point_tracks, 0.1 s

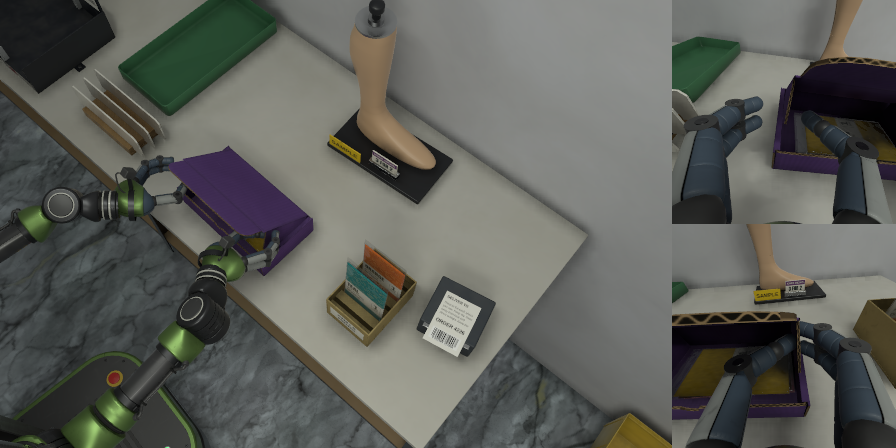R -146 19 1272, 66 -50 56, 73 59 -33, 0, tips 0 6 141, 12 21 147, -12 22 146. L -344 -109 1335, 65 -51 56, 74 59 -33, 42, tips 0 28 145, 12 -31 147, -12 -32 146. Base. Camera 1267, 0 -44 -90
0: (219.9, 263.4, 1.204)
1: (260.9, 229.2, 1.275)
2: (267.6, 235.0, 1.268)
3: (0.000, 0.006, 0.141)
4: (0.012, 0.021, 0.147)
5: (-0.012, 0.022, 0.146)
10: (129.7, 199.6, 1.267)
11: (185.8, 180.9, 1.325)
12: (167.0, 164.8, 1.345)
13: (0.000, 0.028, 0.145)
14: (0.012, -0.031, 0.147)
15: (-0.012, -0.032, 0.146)
base: (0.000, 0.000, 0.000)

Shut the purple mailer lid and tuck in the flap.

0: (220.0, 263.6, 1.204)
1: (260.9, 229.3, 1.275)
2: (267.7, 235.1, 1.268)
3: (0.000, 0.015, 0.135)
4: (0.012, 0.005, 0.141)
5: (-0.012, 0.018, 0.144)
10: (112.7, 203.0, 1.256)
11: (169.1, 183.1, 1.315)
12: (152.1, 168.3, 1.333)
13: (0.000, 0.027, 0.145)
14: (0.012, -0.027, 0.147)
15: (-0.012, -0.026, 0.146)
